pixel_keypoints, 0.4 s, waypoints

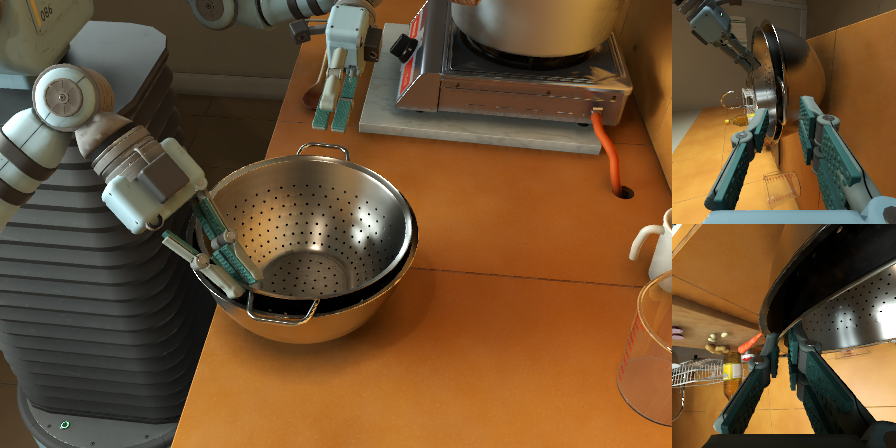R -102 53 675, 64 75 15, 62 -63 47, 8. L -7 -152 882, -20 87 -45, 4 47 88, 32. Camera 638, 0 -74 -68

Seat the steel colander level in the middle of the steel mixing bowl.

R319446502392591505406571500 L507158547491267549489229552
